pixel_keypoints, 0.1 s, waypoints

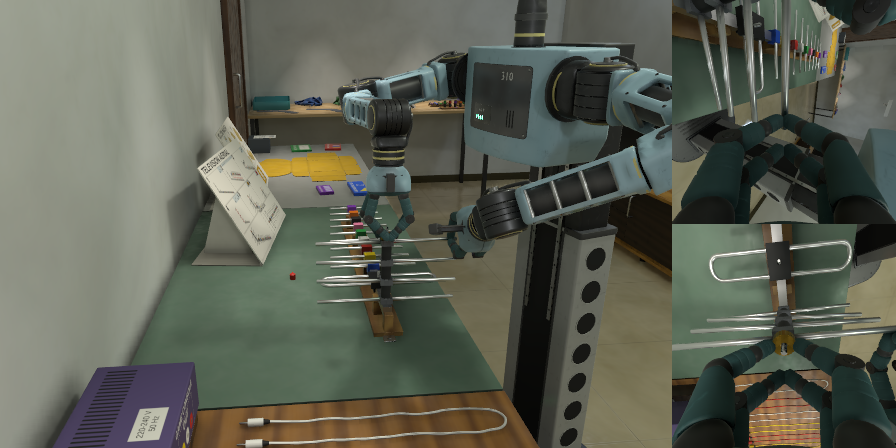R 99 19 1058, 1 97 24, 100 -1 0, 16, tips 18 -16 130, 19 16 131, -19 5 127, -19 -4 126. L 245 27 1079, -7 19 98, -5 -98 18, 0, tips 19 6 131, 19 -8 130, -19 -7 130, -19 7 130. Base. Camera 579, -1 -94 -33

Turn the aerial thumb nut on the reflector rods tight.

R551421500544514501555513499t501531481i500454464m500467473r500532473 L644502499622511499623526499t500497499i500504499m500504499r500497499 B500500500
